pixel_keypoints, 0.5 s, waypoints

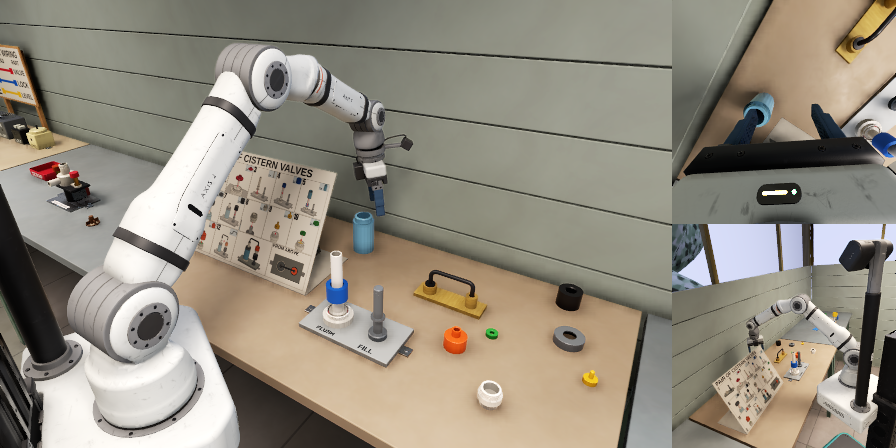R 103 -52 1152, 15 86 48, 11 47 -88, 78. Base. Camera 679, -3 -88 -48

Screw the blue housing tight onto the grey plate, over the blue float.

R526407561523459556529482561 B500500500
